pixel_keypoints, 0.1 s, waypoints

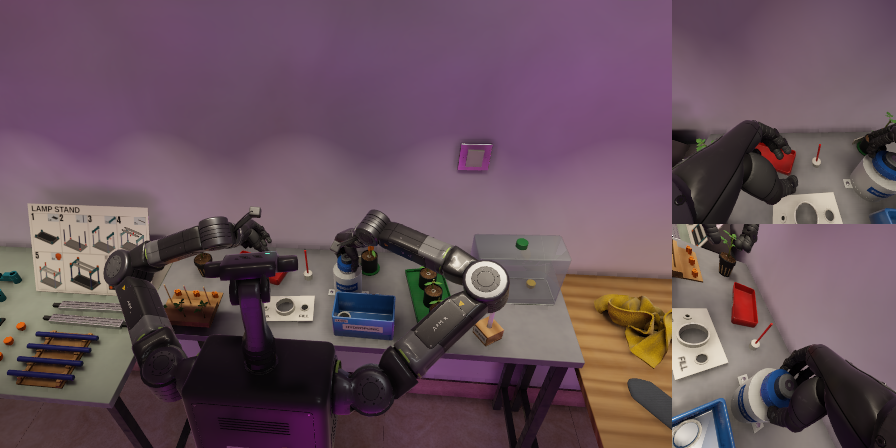R 34 109 1346, 4 76 64, -53 -53 66, 50, tips 15 15 124, 22 80 126, 4 79 126, -12 73 122, -27 75 109. L -192 62 1287, 53 57 63, 24 61 -75, 31, tips 15 -24 124, 23 -70 126, 6 -70 125, -10 -40 66, -21 -39 60. Base. Camera 1089, -5 -77 -64

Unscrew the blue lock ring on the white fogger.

R509507499516562503505546495t500501500i500500500r500500500l500500500 L402496499431540503429524497t500500500i500500499m500500500r500501500l500500500 B500499500
